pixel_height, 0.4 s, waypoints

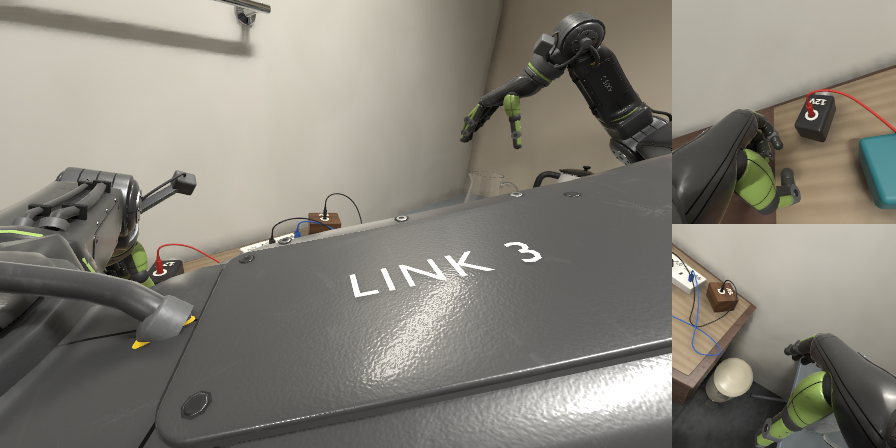R 351 64 707, 0 100 0, -67 0 74, 96, tips 15 -12 123, 21 106 124, 4 106 125, -13 107 122, -28 104 102. L -297 292 411, 10 97 21, 83 3 -56, 14, tips 17 -26 106, 17 -68 108, 6 -43 74, -10 -40 66, -21 -39 59. Base. Camera 378, 2 38 93, 100 -5 0

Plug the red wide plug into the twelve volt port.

R489139314500500500500 L134332062457509529501i500500500m500500500r500500499l501500499 B500500500
